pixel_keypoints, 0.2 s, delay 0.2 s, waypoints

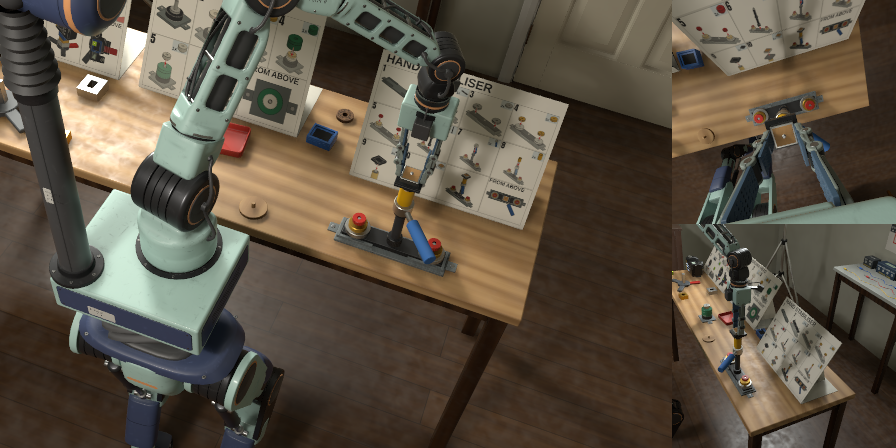R 152 -109 1616, -11 62 78, 94 32 -13, 37. Base. Camera 1425, 11 -62 -77

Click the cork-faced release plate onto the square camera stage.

R586360508569421506579427509 B500500500
